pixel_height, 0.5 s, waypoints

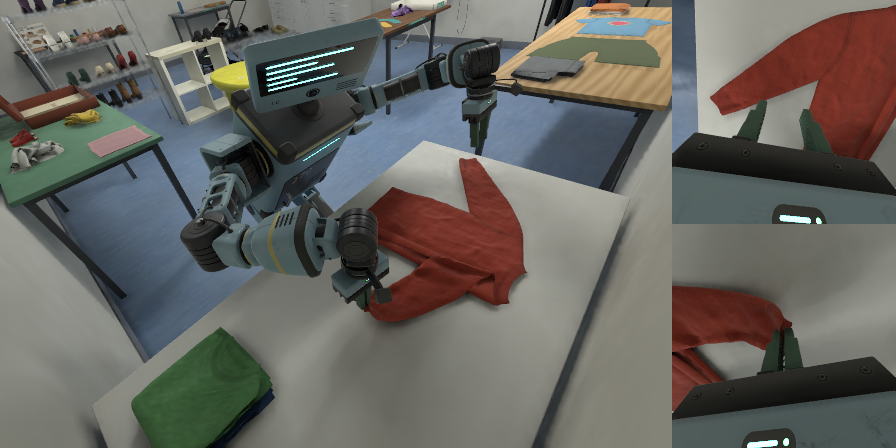R -8 585 380, -1 100 1, -79 0 -61, 4. L 365 475 830, 13 99 -12, -68 0 -74, 47. Base. Camera 669, -8 67 73, 99 12 0

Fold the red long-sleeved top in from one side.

R368268143500481500499 L478138194 B500500500
